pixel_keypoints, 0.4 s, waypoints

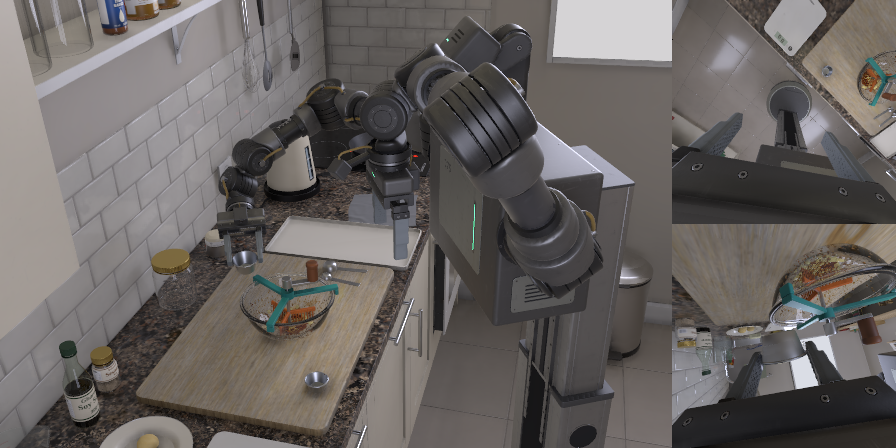R -209 78 1733, 15 83 -54, 99 -11 10, 59. L 86 14 1212, 5 87 48, -21 -46 86, 110. Base. Camera 1063, -5 -88 -48

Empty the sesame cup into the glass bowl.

R408507552389565552417566545 L551410500
